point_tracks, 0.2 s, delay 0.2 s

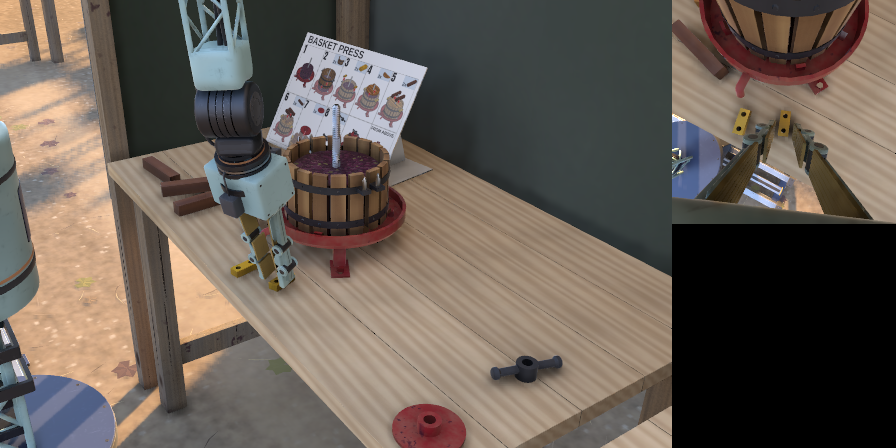R -110 81 1394, 16 76 64, 80 28 -53, 35. Camera 1531, 0 -88 -47
0: (259.6, 217.0, 1.318)
1: (262.7, 262.8, 1.408)
2: (285.6, 272.3, 1.379)

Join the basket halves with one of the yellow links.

0: (258.5, 201.1, 1.298)
1: (252.5, 247.4, 1.394)
2: (290.4, 259.5, 1.356)
